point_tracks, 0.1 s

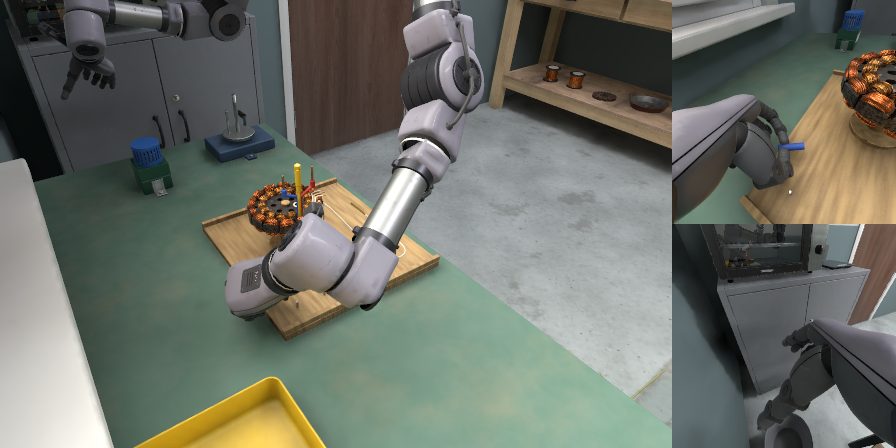R -635 -339 1179, -57 63 53, 10 -58 81, 96, tips 15 -12 123, 26 105 124, 5 106 125, -16 106 122, -40 102 103. L -110 112 753, 11 47 88, 99 -2 -11, 0, tips 15 -35 108, 21 -53 109, 5 -45 63, -12 -42 56, -27 -39 52. Base. Camera 556, 0 -81 -58
0: (92.4, 45.3, 1.116)
1: (64.4, 93.9, 1.132)
2: (89.8, 77.6, 1.225)
3: (0.015, -0.012, 0.123)
4: (0.026, 0.105, 0.124)
5: (0.005, 0.106, 0.125)
6: (-0.016, 0.106, 0.122)
7: (-0.040, 0.102, 0.103)
10: (244.3, 264.7, 0.647)
11: (271.4, 294.3, 0.752)
12: (259.0, 294.4, 0.754)
13: (0.015, -0.035, 0.108)
14: (0.021, -0.053, 0.109)
15: (0.005, -0.045, 0.063)
16: (-0.012, -0.042, 0.056)
17: (-0.027, -0.039, 0.052)
base: (0.000, 0.000, 0.000)

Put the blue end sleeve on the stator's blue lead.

0: (92.5, 45.4, 1.116)
1: (64.4, 94.0, 1.132)
2: (89.8, 77.6, 1.226)
10: (242.3, 251.1, 0.633)
11: (270.2, 283.0, 0.738)
12: (257.5, 283.1, 0.740)
13: (0.016, -0.038, 0.107)
14: (0.021, -0.052, 0.108)
15: (0.005, -0.045, 0.065)
16: (-0.012, -0.042, 0.058)
17: (-0.027, -0.040, 0.052)
